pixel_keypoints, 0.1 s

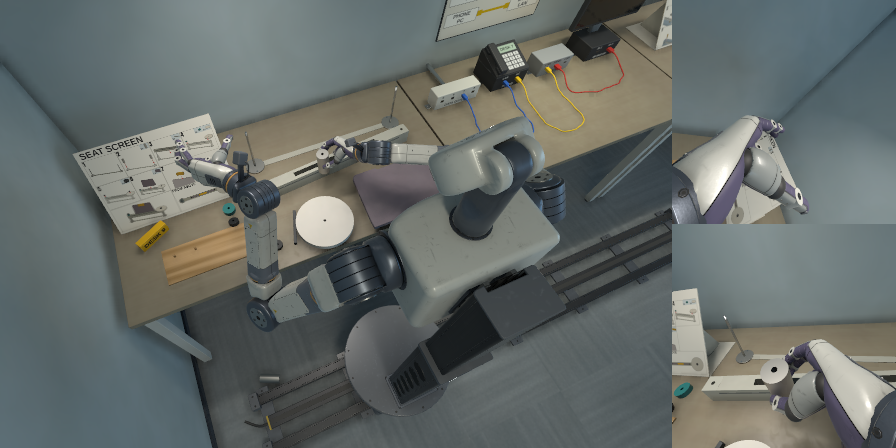R -40 -217 1304, -70 47 54, -25 -87 43, 32, tips 15 23 124, 24 71 125, 5 70 125, -10 43 56, -22 42 51. L -315 -195 923, -24 -78 58, 97 -19 15, 96, tips 15 12 123, 23 -106 124, 6 -106 125, -10 -40 66, -22 -39 60. Base. Camera 1962, 1 -49 -87

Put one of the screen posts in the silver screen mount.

R524352506499389510497376505t503528491i498484496m500487496r500500500l501500500 L371430500t500500500i500500500m500500500r500500500l500500500 B500500500
